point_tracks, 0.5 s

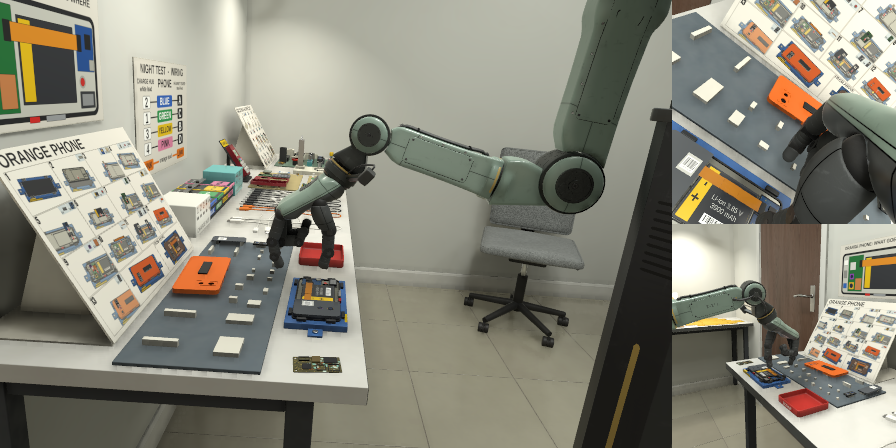R -65 67 885, -2 96 27, -100 -1 -1, 41, tips 19 15 148, 19 97 150, 8 53 90, -14 48 79. Base. Camera 376, 8 -96 -27
0: (299.9, 196.0, 0.852)
1: (316.4, 259.1, 0.885)
2: (283.8, 258.7, 0.884)
3: (0.019, 0.015, 0.148)
4: (0.019, 0.097, 0.150)
5: (0.008, 0.053, 0.090)
6: (-0.014, 0.048, 0.079)
base: (0.000, 0.000, 0.000)

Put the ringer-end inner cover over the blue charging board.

0: (269.1, 182.1, 0.934)
1: (284.2, 240.4, 0.968)
2: (254.2, 239.5, 0.967)
